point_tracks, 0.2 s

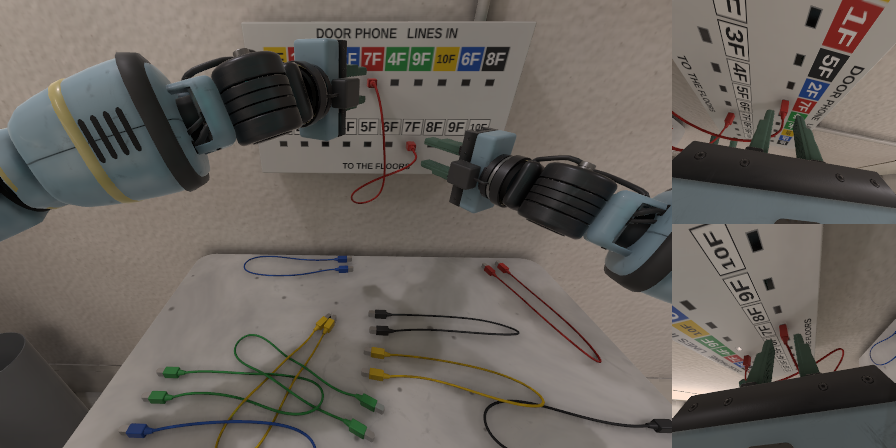R 165 -122 482, -48 -45 75, 0 86 52, 28. L 33 -212 428, 52 -44 73, 0 -86 -51, 28. Base. Head 2 31. Camera 1204, 0 -86 -51
0: (494.2, 174.9, 0.391)
1: (433.6, 138.1, 0.469)
2: (428.6, 165.7, 0.494)
10: (310.9, 91.6, 0.340)
11: (357.2, 66.2, 0.416)
12: (356.0, 101.1, 0.441)
base: (0.000, 0.000, 0.000)
head: (0.035, 0.540)

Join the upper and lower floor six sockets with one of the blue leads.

0: (514.3, 180.9, 0.373)
1: (447.6, 141.6, 0.451)
2: (441.7, 170.1, 0.475)
10: (300.5, 92.9, 0.327)
11: (350.3, 66.5, 0.403)
12: (349.5, 102.5, 0.428)
